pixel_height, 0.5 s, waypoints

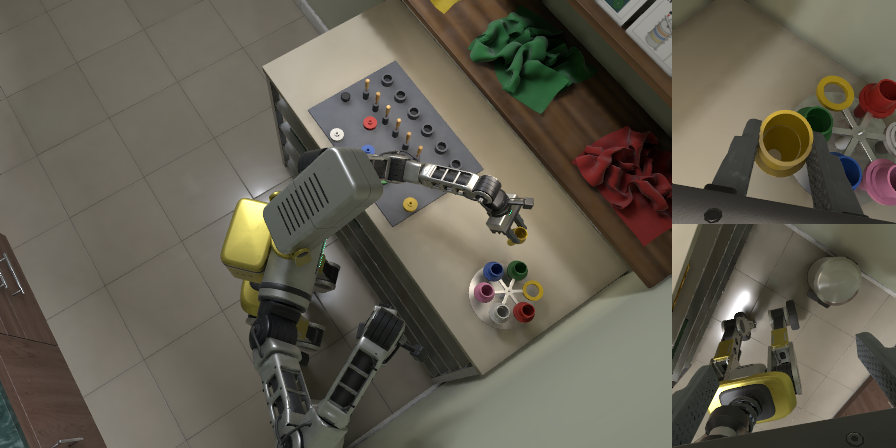R 98 1193 137, 0 100 0, -24 0 -97, 110. L 542 1470 478, 61 71 -36, -52 0 -86, 36. Base. Camera 1666, 1 95 32, 100 -1 0

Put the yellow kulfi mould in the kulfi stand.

R374341473500500500500 L540267190500506500490
